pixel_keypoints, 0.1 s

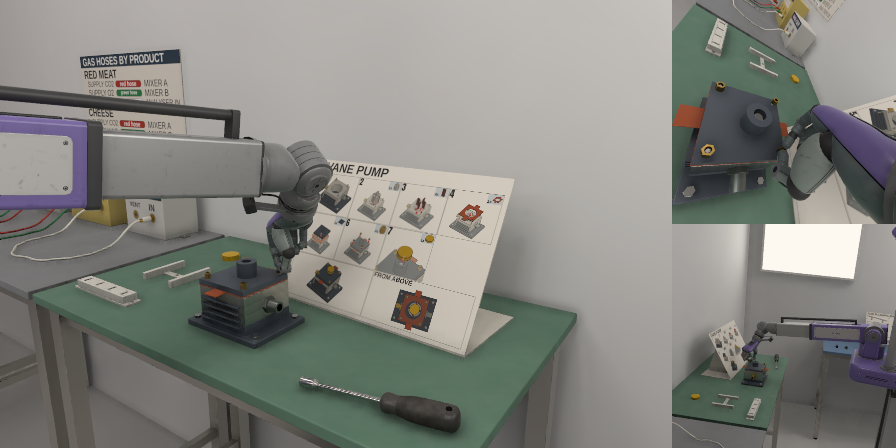R -98 86 957, 1 97 25, -35 -23 91, 0, tips 18 37 104, 19 56 103, 7 35 82, -8 30 74, -18 32 67. Base. Camera 1235, -1 -97 -25

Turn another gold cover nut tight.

R443475498443575498447570499t499503499i501496499m500500501r500500499l501500500 B500500500
